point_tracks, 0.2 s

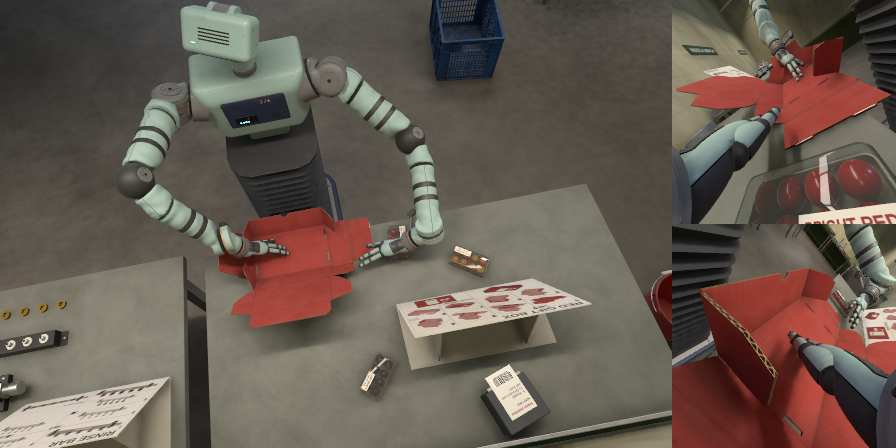R -248 108 1411, -7 47 88, 98 -11 14, 25, tips 46 87 63, 23 120 81, 4 130 85. L 151 97 1381, -17 34 92, 90 -34 29, 25, tips 47 -87 62, 23 -120 81, 3 -129 86. Base. Camera 2096, -9 -43 -90
0: (256.4, 240.1, 1.305)
1: (252.7, 256.7, 1.408)
2: (266.5, 255.0, 1.414)
3: (0.046, 0.087, 0.063)
4: (0.023, 0.120, 0.081)
5: (0.004, 0.130, 0.085)
10: (392.8, 241.9, 1.270)
11: (387.9, 250.7, 1.387)
12: (376.0, 255.6, 1.375)
13: (0.047, -0.087, 0.062)
14: (0.023, -0.120, 0.081)
15: (0.003, -0.129, 0.086)
base: (0.000, 0.000, 0.000)

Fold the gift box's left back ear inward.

0: (257.5, 241.3, 1.312)
1: (254.4, 257.1, 1.415)
2: (263.6, 256.1, 1.420)
3: (0.047, 0.088, 0.063)
4: (0.023, 0.121, 0.081)
5: (0.002, 0.108, 0.102)
10: (392.6, 254.5, 1.262)
11: (388.4, 260.5, 1.380)
12: (376.4, 266.3, 1.369)
13: (0.048, -0.087, 0.063)
14: (0.023, -0.120, 0.082)
